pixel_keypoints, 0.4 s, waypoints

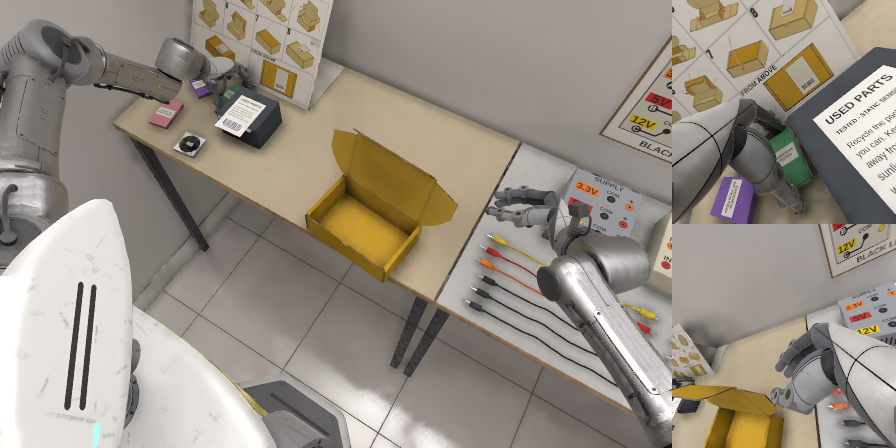R 299 -35 852, -76 -13 63, 60 -51 62, 24, tips 15 31 134, 25 71 135, 7 71 135, -11 43 72. L -281 -348 1265, 2 48 88, -56 73 -39, 99, tips 9 7 134, 26 -108 136, 7 -109 136, -11 -44 72. Base. Camera 1751, -2 -48 -88

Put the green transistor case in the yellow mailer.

R730482500657478502664463498t500500500i500500500m500500500r500500500 L387257500385327502409291498t501493500i500507500m500507500r500500500 B500500500
